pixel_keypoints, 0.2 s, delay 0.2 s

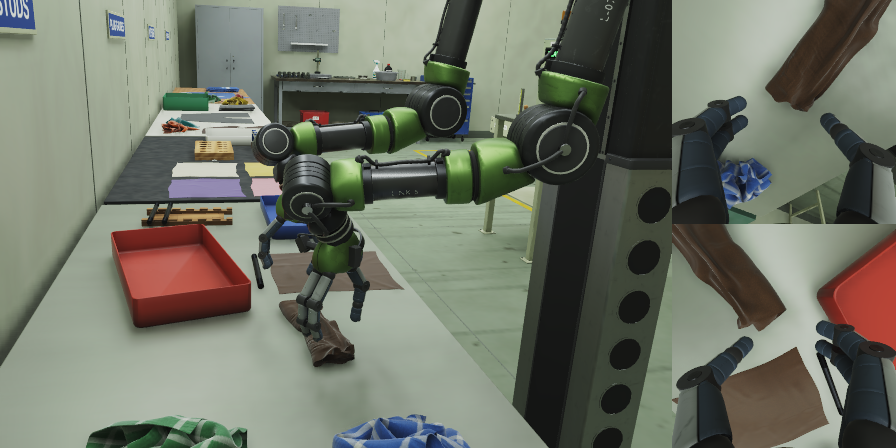R -91 79 1158, -17 97 15, -98 -19 6, 69, tips 0 -44 145, 12 43 147, -12 43 147. L -2 155 946, -5 97 24, 70 -14 70, 82, tips 0 50 145, 12 -49 147, -12 -48 147. Base. Camera 1316, 4 -96 -29

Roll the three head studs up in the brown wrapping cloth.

R467475504478570505431558477t500500500i500500500m500501500 L502539529521639516464646539t500500500i500500500m500500500 B500500500
